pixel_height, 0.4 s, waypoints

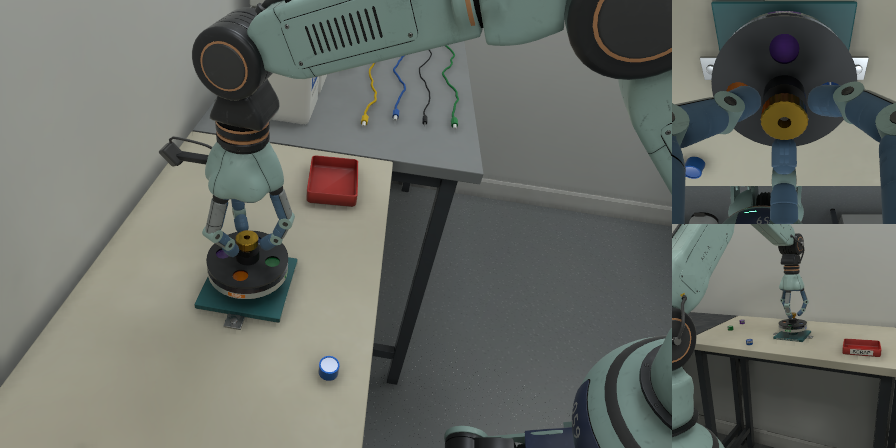R -82 452 491, -1 100 0, 62 0 78, 35, tips 0 -25 146, 23 13 146, -22 13 146. Camera 547, 5 65 76, 100 -8 0

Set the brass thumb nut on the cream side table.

R245236094500511500494t500505500i497498500m504498500
